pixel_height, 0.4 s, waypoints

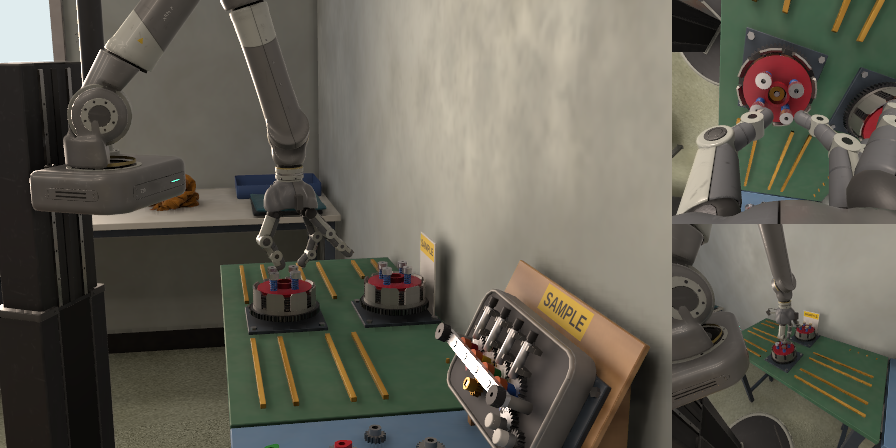R -100 451 1676, 1 100 0, 92 -1 38, 28, tips 0 -27 176, 30 125 157, 0 25 178, -30 122 160. Base. Camera 594, 0 22 98, 100 1 0

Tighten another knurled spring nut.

R294259143499398500501t500500500i500500500m500500500r500504496
